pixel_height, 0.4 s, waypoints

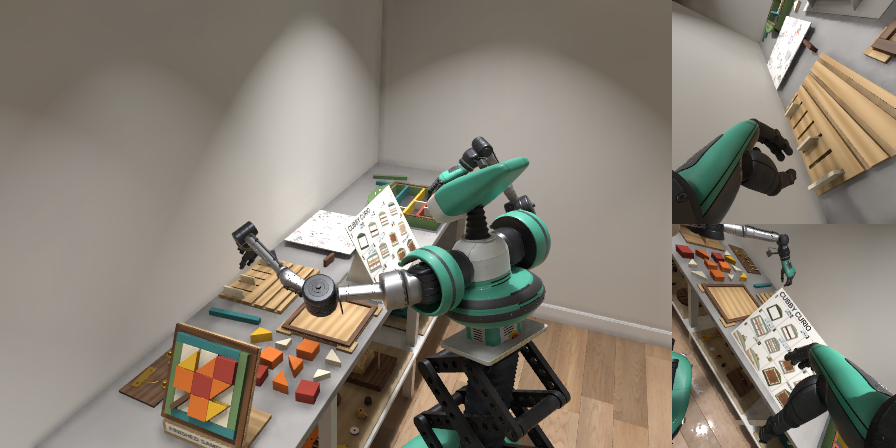R 389 783 1802, 1 100 -1, -100 1 1, 96, tips 15 -12 123, 21 106 124, 4 106 125, -13 107 122, -28 104 102. L -314 948 1662, -42 89 18, -36 2 -93, 19, tips 15 -30 125, 24 -64 126, 6 -63 126, -9 -41 66, -22 -39 60. Base. Camera 1089, 0 43 90, 100 0 0

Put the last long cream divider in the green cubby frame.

R447201307t500500500i500500500m500500500r500500500l500500500 L232280076502506509501t500500500i500500500r500500499l500500499 B500500500
